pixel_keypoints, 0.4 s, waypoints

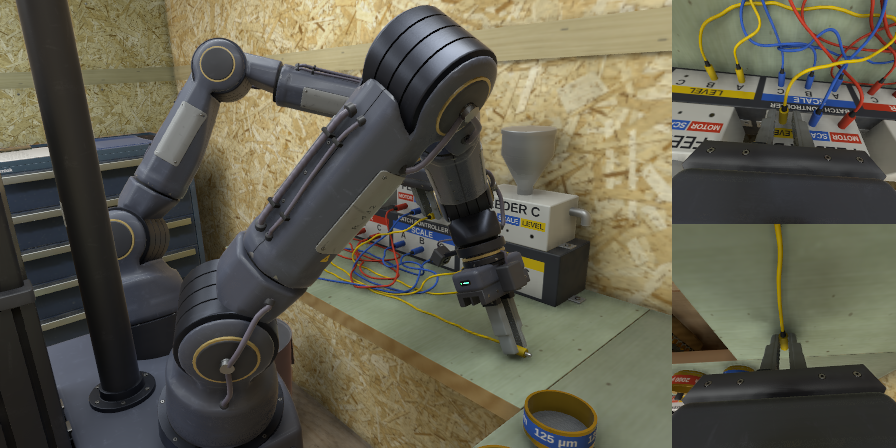R 254 171 697, 31 95 -5, 77 -22 60, 12. L 193 -27 972, 39 77 51, -61 -20 76, 22. Base. Camera 1180, -5 -95 -30

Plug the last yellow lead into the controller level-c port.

R640499494670614515674605512 L534386491538460499557462511 B500500500
